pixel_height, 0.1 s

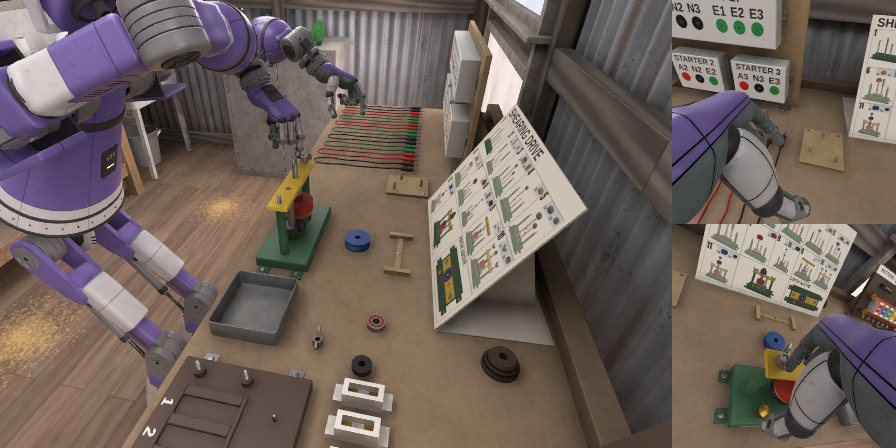R -112 356 804, 0 100 0, 78 0 -63, 35, tips 15 14 124, 13 84 125, 7 44 74, -10 40 66. L 33 351 1021, 16 82 -55, -96 0 -29, 43, tips 15 -7 124, 15 -86 125, 7 -44 74, -10 -40 66. Base. Camera 529, 0 58 82, 100 0 0

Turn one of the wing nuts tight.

R292144172500500500496t500500500i502492500m500500500r500500499 L347111177500500500501t500500500i500500500m500500500r500500499 B500500500
